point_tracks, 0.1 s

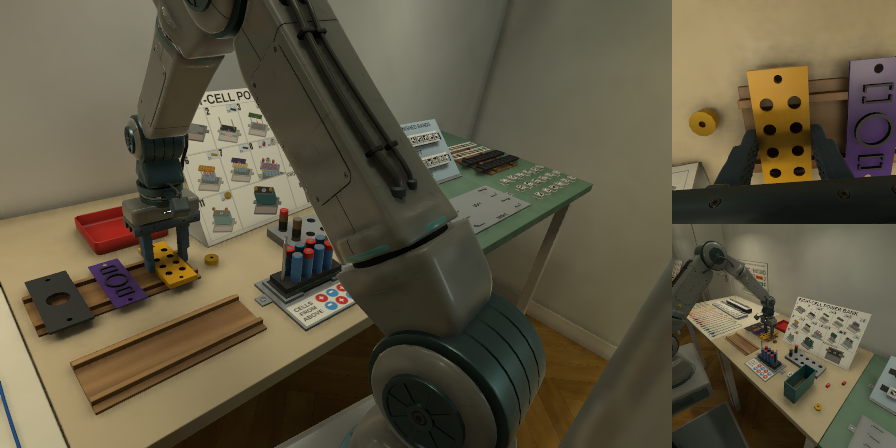R -300 62 756, -12 87 48, -72 26 -64, 49. Camera 1282, 12 -87 -48
0: (160.3, 197.3, 0.699)
1: (184.0, 252.3, 0.778)
2: (146.2, 264.3, 0.734)

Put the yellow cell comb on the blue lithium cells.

0: (159.7, 187.7, 0.691)
1: (181.0, 245.0, 0.767)
2: (148.4, 255.0, 0.729)
